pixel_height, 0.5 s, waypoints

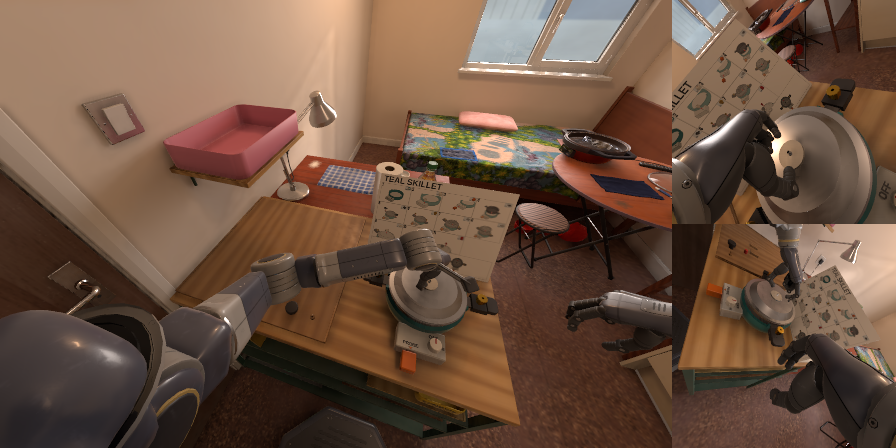R 523 481 174, 0 100 0, -65 -1 76, 39, tips 15 20 124, 24 74 126, 6 74 125, -10 40 66, -21 38 60. L 262 547 345, 3 100 -1, -74 1 -68, 32, tips 15 -15 109, 16 -78 109, 6 -45 64, -10 -42 56, -22 -42 51. Base. Camera 674, 0 69 72, 100 0 0

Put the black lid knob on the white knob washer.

R591333193500500500499t500500500i500500500m500500500r500500500l500500499 L432273151500500501502t500502501i500497501m500502510r500504507l501503507 B500500500
